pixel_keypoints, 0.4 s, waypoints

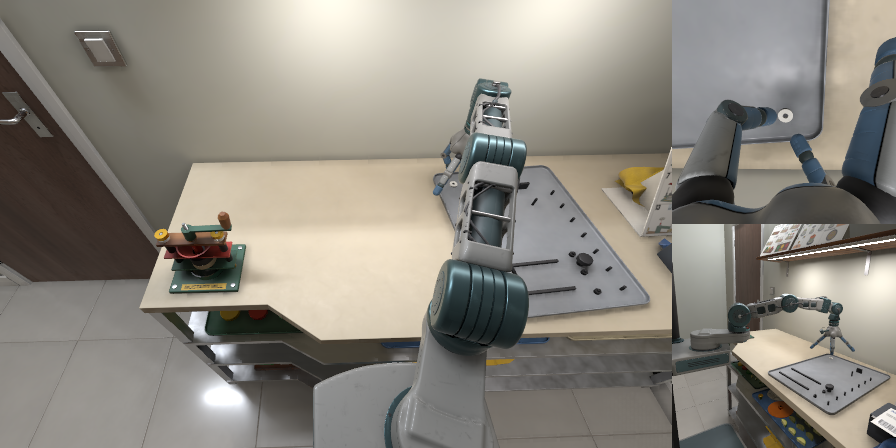R 378 -156 988, 3 60 80, -71 -55 44, 32, tips 0 -26 157, 124 0 138, 0 25 157, -124 0 138. Base. Head -3 52. Camera 733, 0 -62 -78

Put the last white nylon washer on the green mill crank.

R629390530624440528610428527t500500500i500500500m500501500r500500500 B500500500 E500500
